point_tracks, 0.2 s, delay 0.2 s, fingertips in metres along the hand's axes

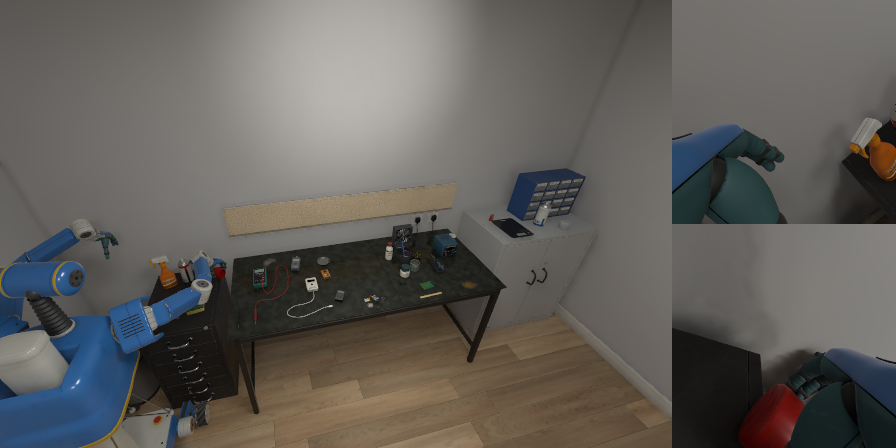R -754 312 1934, 4 85 52, 40 -49 78, 61, tips 15 9 124, 21 85 125, 4 86 125. L -1144 132 1535, 0 85 53, 26 51 -82, 96, tips 15 12 123, 21 -106 124, 4 -106 125. Base. Camera 1328, 0 -85 -53
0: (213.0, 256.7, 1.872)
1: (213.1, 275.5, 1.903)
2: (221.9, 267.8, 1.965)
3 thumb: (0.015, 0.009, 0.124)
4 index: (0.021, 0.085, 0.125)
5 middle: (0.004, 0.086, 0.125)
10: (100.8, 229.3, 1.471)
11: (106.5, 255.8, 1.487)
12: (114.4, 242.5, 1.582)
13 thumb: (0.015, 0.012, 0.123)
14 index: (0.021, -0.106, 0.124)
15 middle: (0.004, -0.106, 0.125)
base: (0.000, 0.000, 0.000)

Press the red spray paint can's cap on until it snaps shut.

0: (211.8, 252.1, 1.838)
1: (210.8, 270.1, 1.877)
2: (218.0, 263.9, 1.929)
3 thumb: (0.015, 0.019, 0.124)
4 index: (0.021, 0.076, 0.125)
5 middle: (0.005, 0.081, 0.124)
